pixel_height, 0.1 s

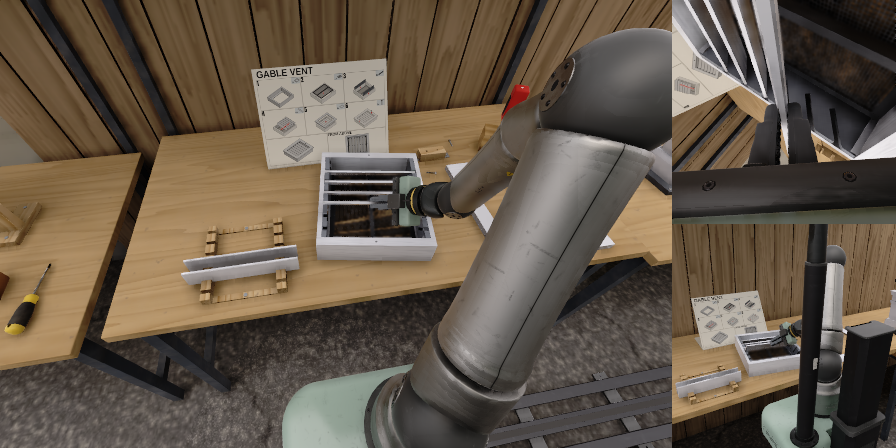R 102 579 532, -63 59 50, -1 64 -77, 6. Base. Camera 696, 0 78 62, 100 0 0

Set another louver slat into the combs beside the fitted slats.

R375202112500500501494 B500500500
